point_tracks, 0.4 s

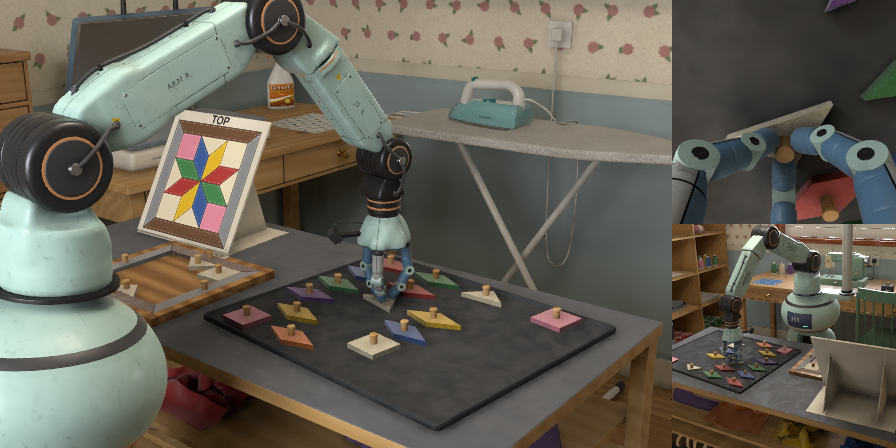R 87 122 1621, 2 95 30, 31 -30 90, 11, tips 0 -13 147, 12 7 147, -12 7 146. Base. Camera 1413, -2 -95 -30
0: (383.0, 227.6, 1.585)
1: (380.8, 293.8, 1.607)
2: (385.3, 287.5, 1.635)
3: (0.000, -0.013, 0.147)
4: (0.012, 0.007, 0.147)
5: (-0.012, 0.007, 0.146)
base: (0.000, 0.000, 0.000)

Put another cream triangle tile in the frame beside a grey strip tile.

0: (383.0, 226.5, 1.584)
1: (381.7, 291.5, 1.611)
2: (384.5, 287.5, 1.630)
3: (0.000, -0.007, 0.144)
4: (0.004, 0.002, 0.142)
5: (-0.005, 0.003, 0.142)
